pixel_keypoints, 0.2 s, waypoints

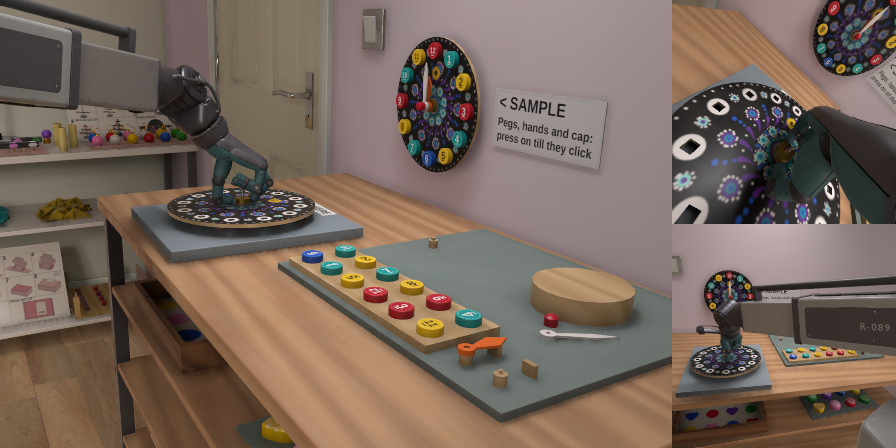R -164 -31 1224, -3 97 25, 89 -9 45, 12, tips 17 24 104, 18 70 105, 7 32 70, -7 28 65, -17 31 57. Base. Camera 350, 2 -96 -27

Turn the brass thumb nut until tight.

R406371500402474498412470504t500501500i499500500m500500501r500500500l501500501 B500500500
